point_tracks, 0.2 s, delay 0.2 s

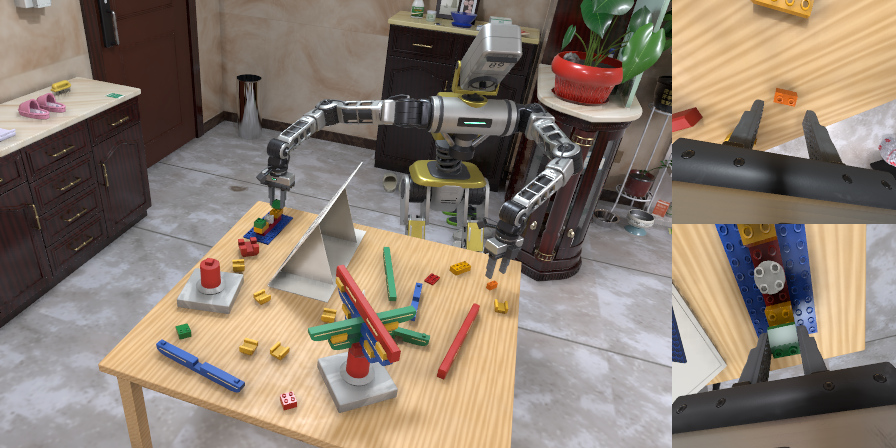R -208 -74 1885, -7 85 53, -93 -25 28, 31. L 491 146 1630, -7 85 53, 85 -22 47, 48. Base. Camera 1011, 7 -85 -52
0: (276.8, 171.8, 1.822)
1: (282.8, 203.8, 1.878)
2: (270.0, 200.4, 1.892)
10: (504.5, 238.0, 1.567)
11: (502.9, 267.7, 1.646)
12: (487.1, 273.5, 1.614)
base: (0.000, 0.000, 0.000)

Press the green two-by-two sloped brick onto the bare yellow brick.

0: (276.6, 173.1, 1.824)
1: (278.9, 204.2, 1.884)
2: (273.7, 202.8, 1.889)
